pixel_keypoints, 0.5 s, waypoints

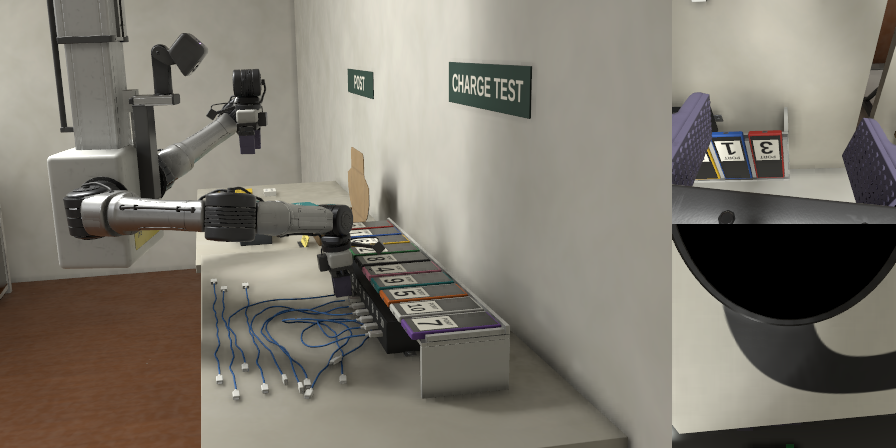R 15 156 1829, 13 96 25, 17 22 -96, 16. L -233 -210 2097, 3 97 23, 5 -23 97, 94. Base. Camera 613, -3 -97 -23

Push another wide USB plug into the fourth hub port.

R507525502512594497514598506 L412318500 B500500500
